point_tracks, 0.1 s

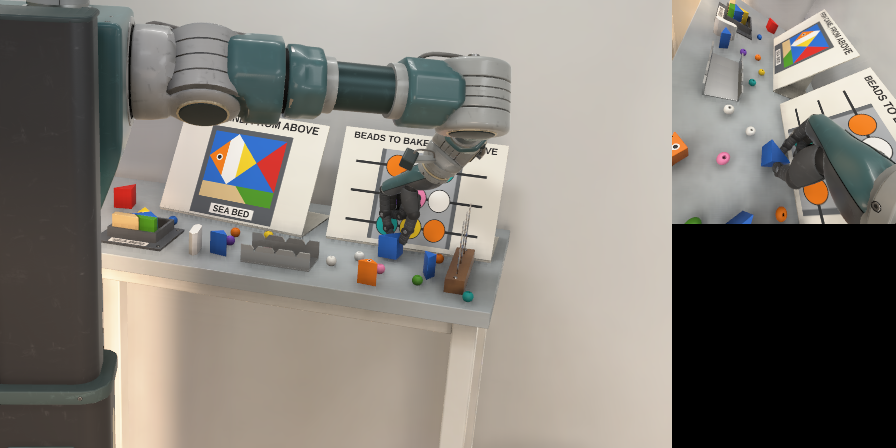R 106 18 1666, -6 94 33, -69 -28 67, 4, tips 15 33 124, 16 59 125, 7 44 69, -9 40 61, -21 39 55. Base. Camera 606, 6 -94 -33
0: (402.0, 167.0, 1.626)
1: (401.2, 235.6, 1.658)
2: (391.1, 231.6, 1.674)
3: (0.015, 0.033, 0.124)
4: (0.016, 0.059, 0.125)
5: (0.007, 0.044, 0.069)
6: (-0.009, 0.040, 0.061)
7: (-0.021, 0.039, 0.055)
base: (0.000, 0.000, 0.000)

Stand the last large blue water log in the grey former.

0: (400.7, 151.5, 1.618)
1: (398.8, 220.4, 1.651)
2: (390.5, 217.2, 1.664)
3: (0.016, 0.043, 0.121)
4: (0.018, 0.048, 0.121)
5: (0.007, 0.044, 0.066)
6: (-0.010, 0.040, 0.058)
7: (-0.021, 0.040, 0.053)
